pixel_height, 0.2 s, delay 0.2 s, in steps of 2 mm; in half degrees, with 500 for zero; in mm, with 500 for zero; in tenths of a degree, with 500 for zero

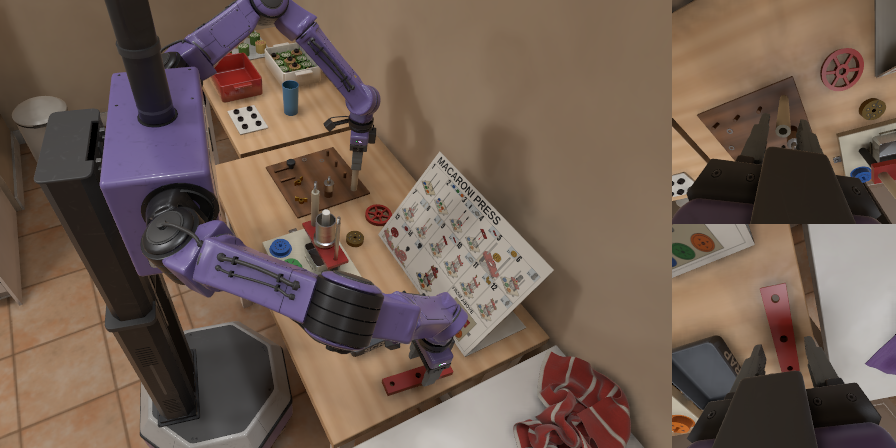R 238 986 481, 0 100 0, 33 0 -94, 56. L 106 920 1096, 0 100 0, -8 0 -100, 40. Base. Camera 1825, 4 74 67, 100 -5 0

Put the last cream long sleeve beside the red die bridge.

R421366419 L356162448 B500500500
